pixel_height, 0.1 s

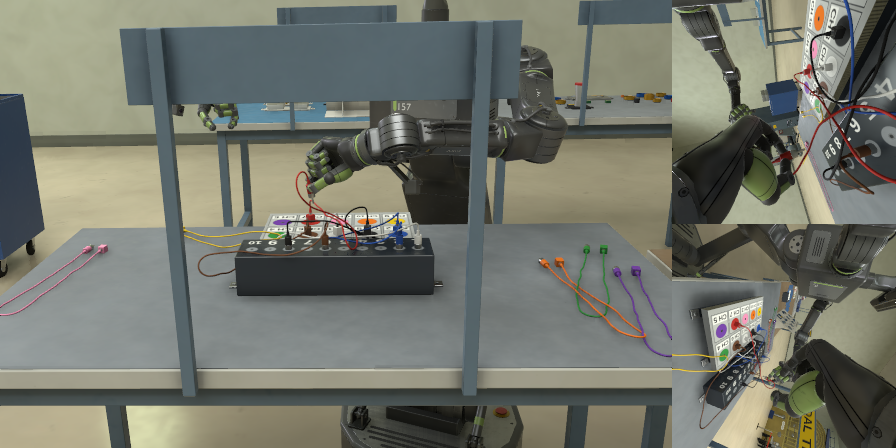R -259 259 1529, 23 51 -83, 97 -1 25, 13, tips 15 27 124, 15 66 125, 6 43 74, -10 40 66, -22 39 59. L -66 338 1268, -84 53 -8, 12 4 -99, 1, tips 18 -35 107, 18 -56 109, 7 -45 62, -10 -44 55, -22 -42 50. Base. Camera 530, -1 31 95, 100 2 0

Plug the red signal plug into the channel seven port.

R221124271500500500499t500500500i500500500m500500500r500500500l500500500 L299201173494504510499t503474480i507529475m500500499r500500500l500500500 B500500500
